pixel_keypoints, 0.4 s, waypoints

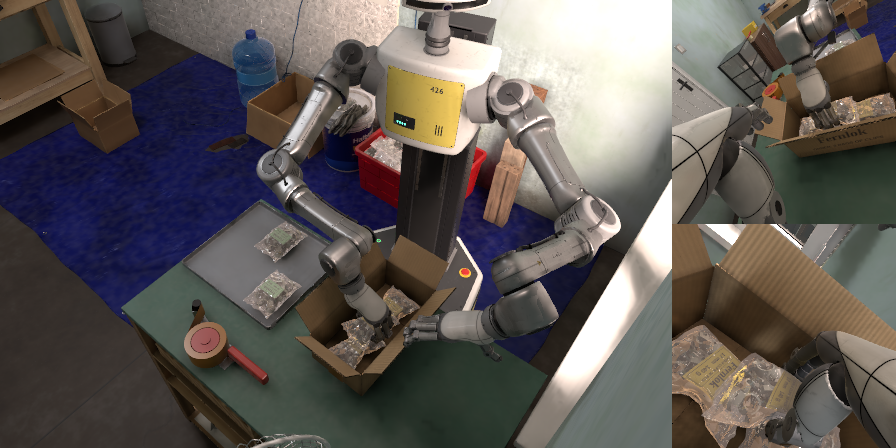R 93 259 1355, -3 64 76, 76 51 -41, 40, tips 14 21 134, 25 78 136, 7 77 135, -12 74 132. L 243 257 1106, 2 68 73, 96 18 -19, 104, tips 6 39 115, 25 -143 112, 6 -143 112, -12 -143 108. Base. Camera 2003, -3 -68 -73

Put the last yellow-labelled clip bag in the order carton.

R539612502521634506548666497t498486500i500515500m500516501r500519500 L622634500644692500585672500t500501499i500500500m500500500r500500500 B500500501
